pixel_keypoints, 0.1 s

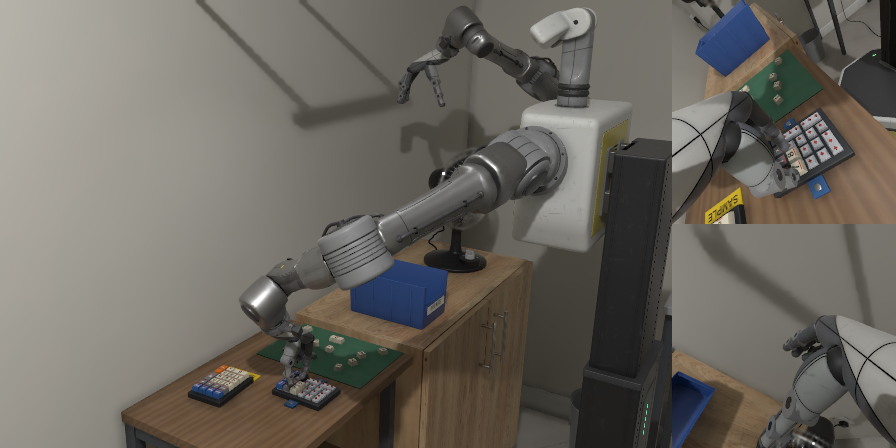R 234 -340 1980, -1 95 30, -80 -19 57, 104, tips 9 -10 133, 25 112 135, 7 113 135, -11 113 131. L -86 336 1588, -4 97 25, -54 19 -82, 14, tips 15 -28 134, 17 -71 135, 7 -46 78, -11 -43 70. Base. Camera 1647, 1 -95 -30

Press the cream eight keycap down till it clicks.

R585249500t500500500i500500500m500500500r500500500 L461652500454731499462725496t501497500i500500500m500499501r500500501 B500500500
